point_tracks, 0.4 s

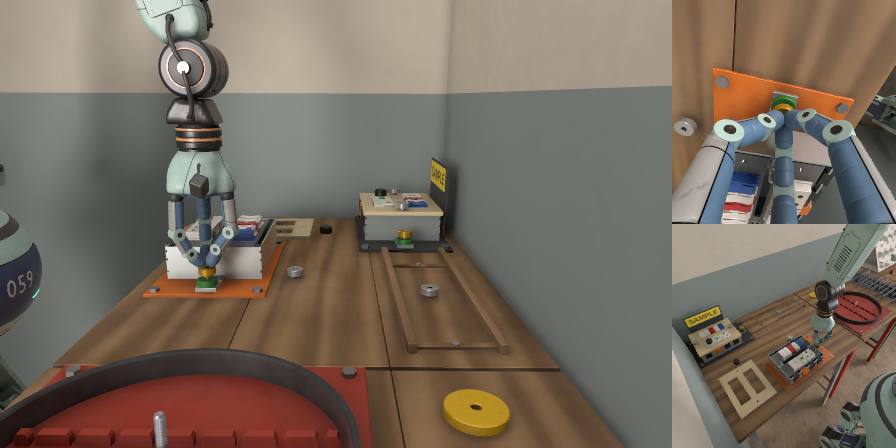R -184 44 715, -1 97 25, -96 -8 28, 1, tips 0 -9 147, 8 4 147, -8 4 147. Base. Camera 271, 0 -97 -24
0: (200.0, 169.8, 0.685)
1: (211.5, 255.2, 0.712)
2: (198.1, 253.7, 0.718)
3: (0.000, -0.009, 0.147)
4: (0.008, 0.004, 0.147)
5: (-0.008, 0.004, 0.147)
base: (0.000, 0.000, 0.000)

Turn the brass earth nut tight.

0: (200.8, 176.8, 0.688)
1: (209.6, 262.5, 0.711)
2: (201.3, 259.4, 0.724)
3: (0.000, -0.008, 0.147)
4: (0.006, 0.003, 0.147)
